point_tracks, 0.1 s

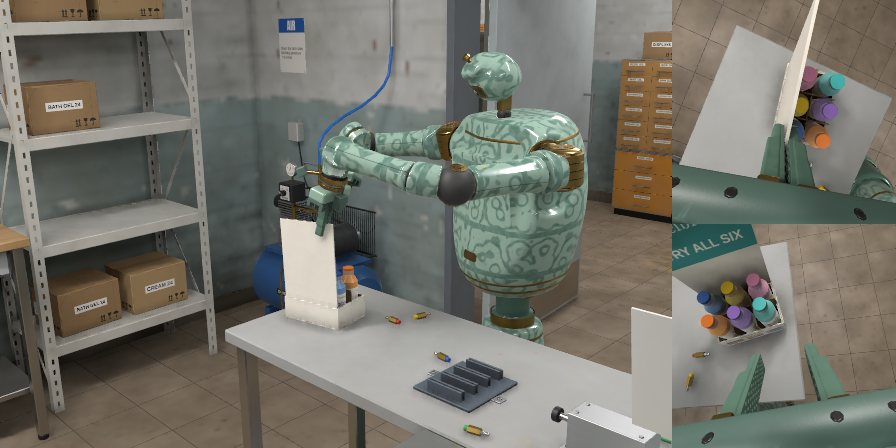R -11 -50 2104, -31 94 -15, -75 -15 64, 44. L -37 16 1868, -21 88 42, 59 -23 78, 2. Base. Camera 765, -3 -96 -26
0: (344.4, 165.7, 2.121)
1: (339.8, 206.8, 2.083)
2: (322.7, 203.7, 2.124)
10: (330.5, 185.9, 1.818)
11: (323.0, 228.2, 1.877)
12: (317.6, 230.3, 1.860)
base: (0.000, 0.000, 0.000)

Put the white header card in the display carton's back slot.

0: (344.5, 165.7, 2.122)
1: (339.8, 206.7, 2.083)
2: (322.8, 203.7, 2.124)
10: (331.9, 187.9, 1.816)
11: (323.8, 230.1, 1.875)
12: (319.0, 232.0, 1.859)
